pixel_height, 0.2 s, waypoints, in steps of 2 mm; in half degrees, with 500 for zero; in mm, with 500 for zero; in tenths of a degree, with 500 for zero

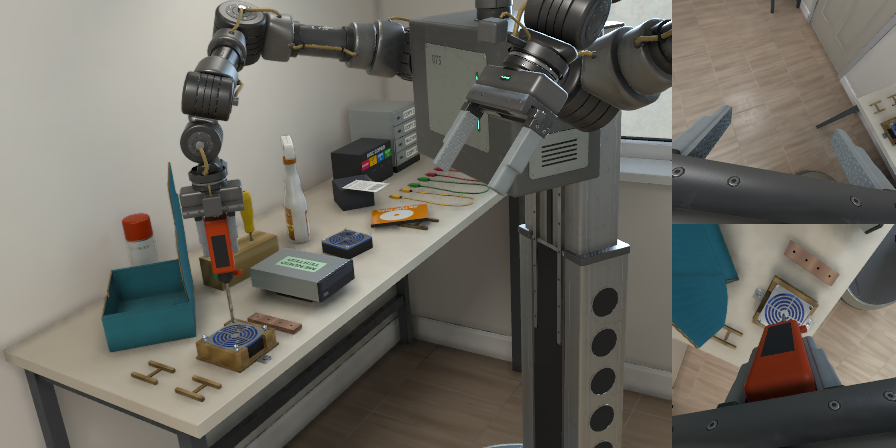R -270 520 1305, 0 100 0, 99 0 15, 42. L 128 264 827, -59 76 -26, -38 2 93, 110. Base. Camera 1520, -4 35 93, 99 10 0

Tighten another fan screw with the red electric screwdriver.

R222262497500508500490 L471169628 B500500500
